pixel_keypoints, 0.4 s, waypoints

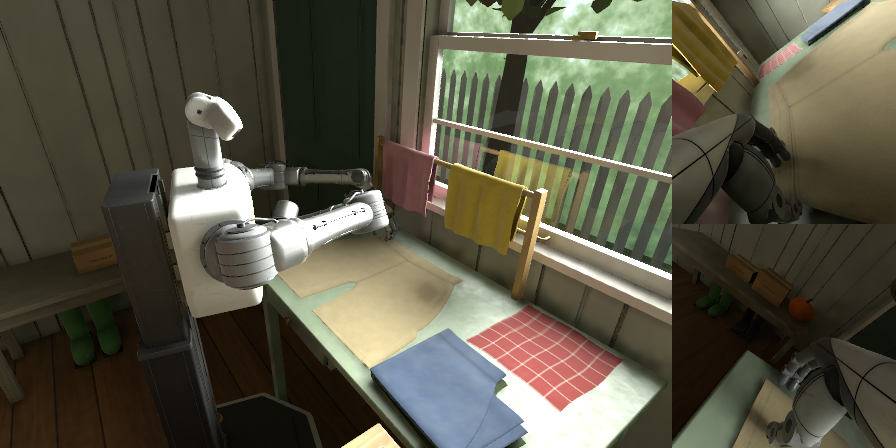R -229 113 1466, 2 88 47, -53 -38 76, 49, tips 13 19 134, 25 84 135, 7 84 135, -11 84 131. L 176 42 1579, 6 90 43, -69 -27 67, 49, tips 13 -18 134, 25 -84 135, 6 -83 135, -11 -85 131. Base. Camera 1598, -2 -89 -46

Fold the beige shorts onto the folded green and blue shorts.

R433504502441555499433541505t500500500i500500500m500500500r500500500 L543475502538514499550520504t500500500i500500500m500500500r500500500 B500500500
